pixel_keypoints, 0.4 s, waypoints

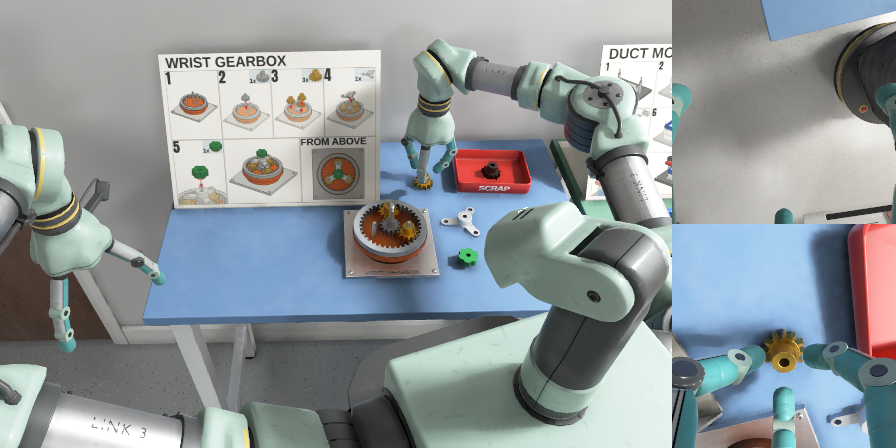R 184 -113 1142, 1 68 73, 68 53 -51, 34, tips 0 -25 146, 22 12 147, -22 12 147. L -333 96 775, 2 68 73, 95 -24 20, 142, tips 0 82 147, 71 -41 147, -71 -41 147. Camera 803, -1 -68 -73

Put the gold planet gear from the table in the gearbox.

R593355510578416507595432511t500503501i495497500m504498500 L232515500
